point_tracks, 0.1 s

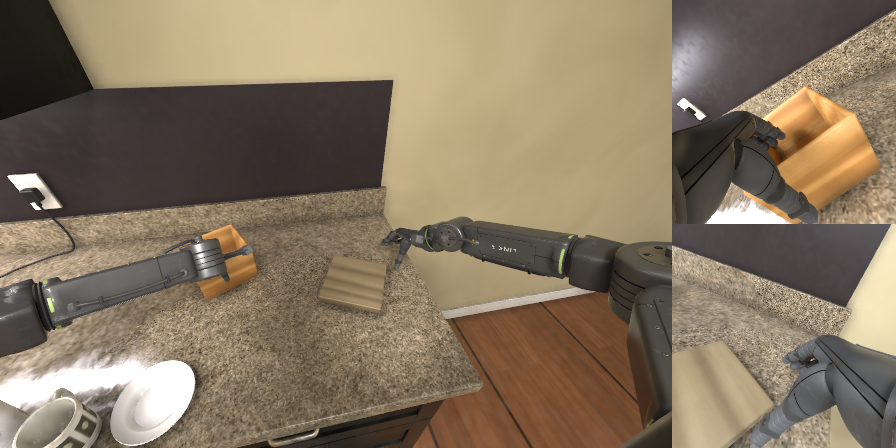R 154 84 720, -45 73 52, -22 -65 72, 80, tips 13 -7 104, 18 85 106, 3 85 105, -10 86 102, -23 82 89. L -301 105 659, -6 61 79, 61 65 -46, 80, tips 12 7 104, 18 -85 106, 3 -85 106, -10 -86 102, -24 -84 88. Camera 582, 0 -80 -60
0: (416.0, 221.5, 0.657)
1: (396.8, 266.4, 0.683)
2: (383.5, 240.3, 0.756)
3: (0.013, -0.007, 0.104)
4: (0.018, 0.085, 0.106)
5: (0.003, 0.085, 0.105)
6: (-0.010, 0.086, 0.102)
7: (-0.023, 0.082, 0.089)
10: (201.4, 237.5, 0.564)
11: (226.0, 278.3, 0.636)
12: (210.6, 250.4, 0.682)
13: (0.012, 0.007, 0.104)
14: (0.018, -0.085, 0.106)
15: (0.003, -0.085, 0.106)
16: (-0.010, -0.086, 0.102)
17: (-0.024, -0.084, 0.088)

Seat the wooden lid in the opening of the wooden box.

0: (415.2, 221.9, 0.657)
1: (396.1, 266.8, 0.683)
2: (382.8, 240.6, 0.755)
3: (0.013, -0.007, 0.105)
7: (-0.024, 0.085, 0.087)
10: (205.1, 228.0, 0.545)
11: (230.7, 271.2, 0.616)
12: (214.5, 243.2, 0.662)
13: (0.013, 0.007, 0.104)
15: (0.003, -0.086, 0.106)
17: (-0.024, -0.086, 0.088)
